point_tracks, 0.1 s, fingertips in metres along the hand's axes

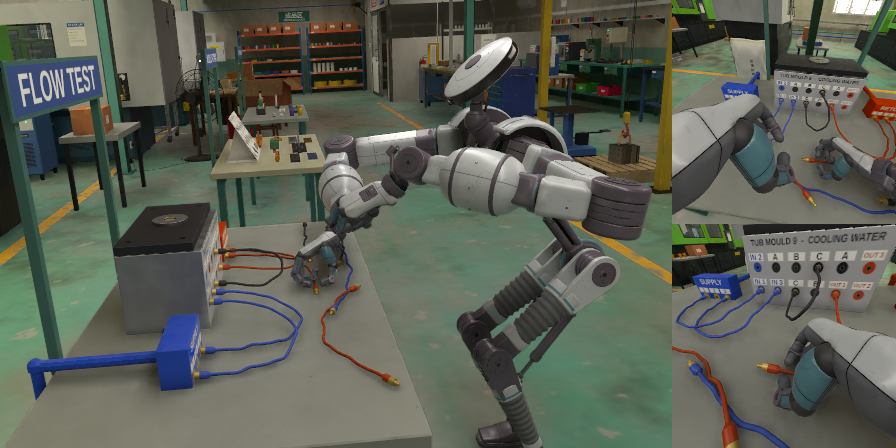R -56 179 1762, 10 95 -29, -99 8 -9, 10, tips 24 37 133, 26 80 135, 9 54 93. L 31 18 1598, -20 67 71, 89 -18 42, 10, tips 24 -37 133, 26 -79 135, 9 -54 93. Base. Camera 667, -5 -96 -28
0: (311.3, 245.7, 1.797)
1: (320.3, 286.4, 1.763)
2: (309.8, 287.3, 1.761)
3 thumb: (0.024, 0.037, 0.133)
4 index: (0.026, 0.080, 0.135)
5 middle: (0.009, 0.054, 0.093)
10: (357.9, 197.0, 1.512)
11: (352.3, 228.9, 1.604)
12: (342.0, 231.0, 1.592)
13 thumb: (0.024, -0.037, 0.133)
14 index: (0.026, -0.079, 0.135)
15 middle: (0.009, -0.054, 0.093)
base: (0.000, 0.000, 0.000)

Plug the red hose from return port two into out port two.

0: (311.1, 246.4, 1.797)
1: (320.1, 287.1, 1.764)
2: (309.4, 288.0, 1.761)
4 index: (0.026, 0.079, 0.135)
5 middle: (0.009, 0.055, 0.094)
10: (357.9, 197.0, 1.512)
11: (352.4, 228.9, 1.604)
12: (342.0, 231.0, 1.592)
13 thumb: (0.024, -0.036, 0.134)
14 index: (0.026, -0.080, 0.135)
15 middle: (0.009, -0.054, 0.092)
